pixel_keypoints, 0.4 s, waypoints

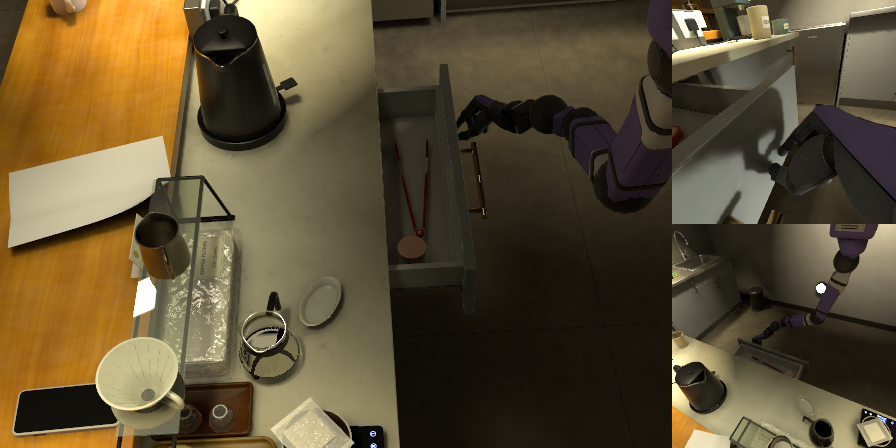R 261 -198 1923, -64 53 56, -9 -77 63, 0, tips 16 34 122, 16 61 122, 6 37 87, -8 32 78, -18 32 71. Base. Camera 1403, -8 -63 -78

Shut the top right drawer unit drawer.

R613314504574369503573360503t501500499i500500500m500500500r500500500l500500500 B500500500
